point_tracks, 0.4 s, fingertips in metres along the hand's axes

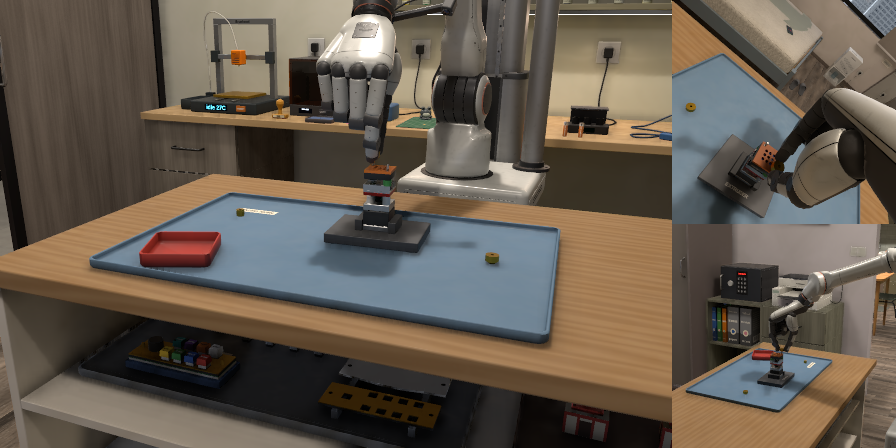R 56 -115 917, 0 96 29, -25 28 -93, 4, tips 21 47 176, 22 82 178, 9 64 89, -14 60 80, -31 60 72. Base. Camera 312, 1 -95 -30
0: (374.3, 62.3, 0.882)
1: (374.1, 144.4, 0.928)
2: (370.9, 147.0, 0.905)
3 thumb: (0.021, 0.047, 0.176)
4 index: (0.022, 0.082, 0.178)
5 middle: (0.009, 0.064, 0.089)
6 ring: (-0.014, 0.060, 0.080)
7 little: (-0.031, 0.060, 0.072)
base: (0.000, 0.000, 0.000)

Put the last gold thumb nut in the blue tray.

0: (392.4, 46.8, 0.854)
1: (390.9, 132.5, 0.898)
2: (388.6, 134.5, 0.880)
3 thumb: (0.022, 0.055, 0.174)
4 index: (0.023, 0.075, 0.176)
7 little: (-0.030, 0.060, 0.072)
